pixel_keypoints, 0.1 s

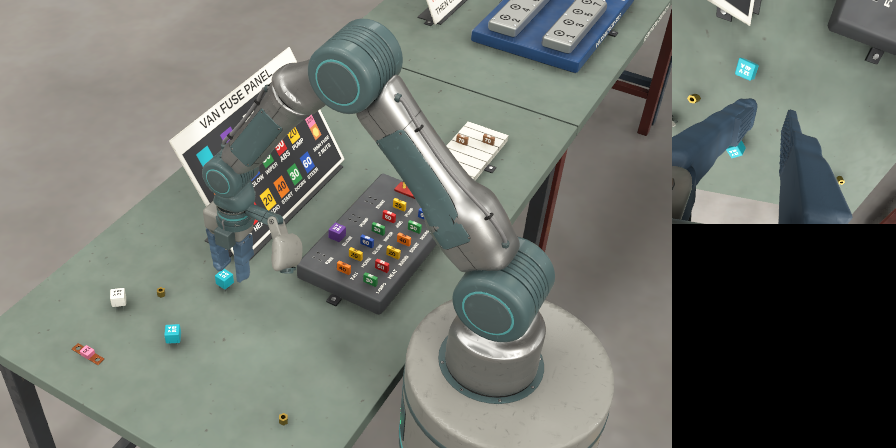R -182 91 1735, 0 74 67, 85 36 -39, 33. Base. Camera 1346, 0 -74 -67

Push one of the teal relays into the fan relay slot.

R400500500393562500416578500 B516522500
